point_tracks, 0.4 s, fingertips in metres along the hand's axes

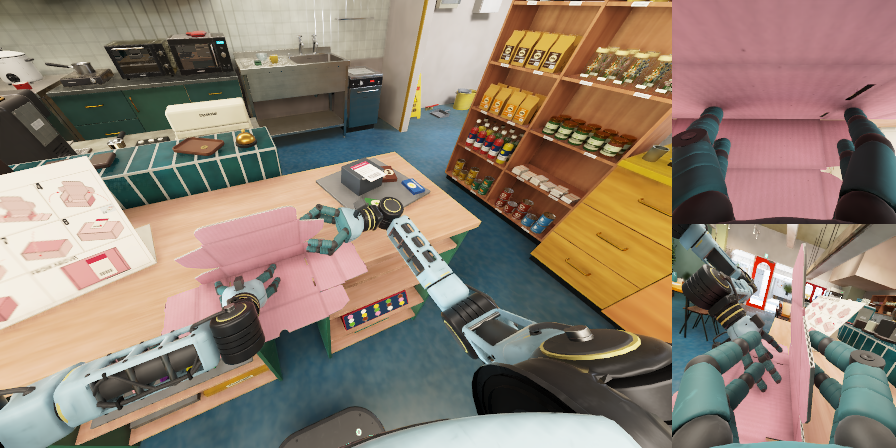R -63 23 520, -91 23 -35, -37 -84 41, 42, tips 19 -29 131, 19 29 131, -19 29 131, -19 -29 131. L -218 147 558, -30 -9 95, -93 27 -27, 112, tips 19 66 131, 19 -67 131, -19 -66 131, -19 66 131. Base. Head -20 45. Camera 1386, 0 -71 -71
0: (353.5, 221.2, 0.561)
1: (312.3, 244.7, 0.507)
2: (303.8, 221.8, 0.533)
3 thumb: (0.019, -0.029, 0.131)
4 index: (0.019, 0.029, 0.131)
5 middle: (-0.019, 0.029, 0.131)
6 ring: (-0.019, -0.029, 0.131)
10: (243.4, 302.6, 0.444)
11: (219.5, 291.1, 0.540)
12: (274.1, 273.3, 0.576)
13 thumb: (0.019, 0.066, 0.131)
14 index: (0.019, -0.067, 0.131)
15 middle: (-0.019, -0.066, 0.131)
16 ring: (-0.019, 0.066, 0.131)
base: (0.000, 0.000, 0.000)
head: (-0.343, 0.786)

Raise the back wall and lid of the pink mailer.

0: (345.3, 207.2, 0.574)
1: (300.5, 225.1, 0.534)
2: (296.8, 205.3, 0.574)
3 thumb: (0.019, -0.032, 0.131)
4 index: (0.019, 0.031, 0.131)
5 middle: (-0.019, 0.033, 0.131)
6 ring: (-0.019, -0.032, 0.131)
10: (244.1, 303.7, 0.449)
11: (222.6, 292.0, 0.547)
12: (272.4, 275.4, 0.580)
13 thumb: (0.022, 0.063, 0.131)
14 index: (0.019, -0.063, 0.133)
